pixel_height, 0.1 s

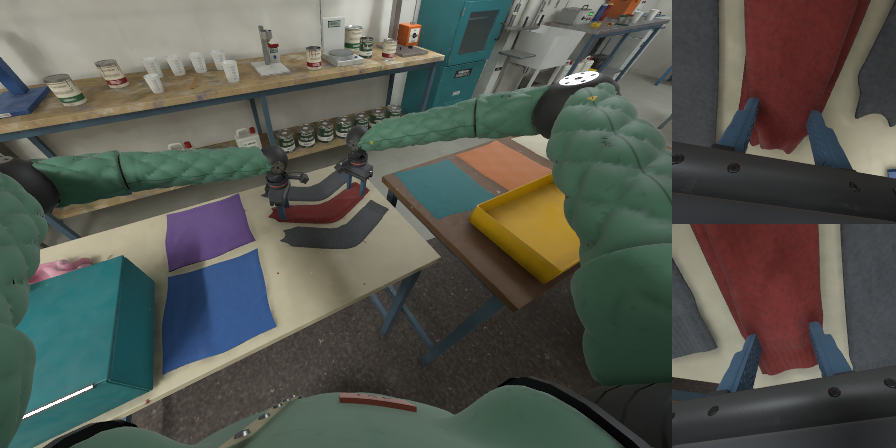R 77 602 721, 0 100 -1, -77 1 64, 52. L -185 602 600, 0 100 0, -5 0 -100, 52. Base. Head -5 48. Camera 621, 0 75 66, 100 0 0

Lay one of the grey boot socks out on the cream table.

R355185035501500500500 L283206035500500500500 B500500500
